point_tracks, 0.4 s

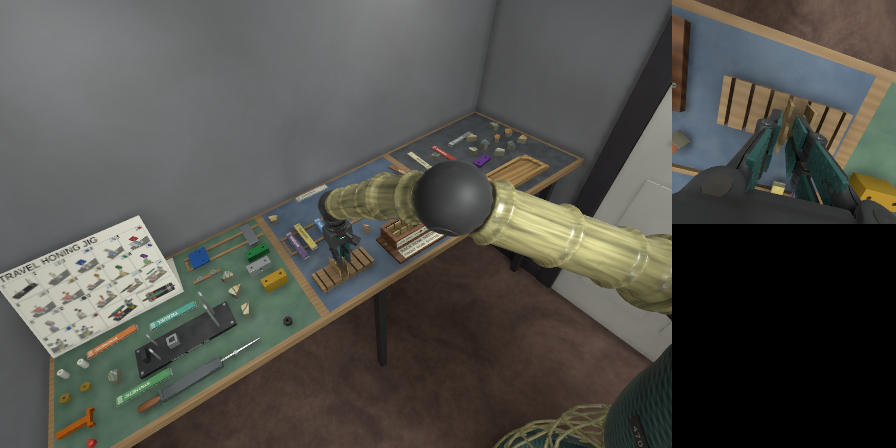R 18 107 1128, 11 70 71, -84 45 -31, 16. Base. Camera 954, -11 -70 -71
0: (336.6, 230.6, 1.043)
1: (345.0, 252.6, 1.134)
2: (336.0, 257.7, 1.123)
base: (0.000, 0.000, 0.000)

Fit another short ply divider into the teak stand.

0: (336.5, 230.6, 1.042)
1: (342.9, 253.8, 1.130)
2: (337.9, 256.6, 1.124)
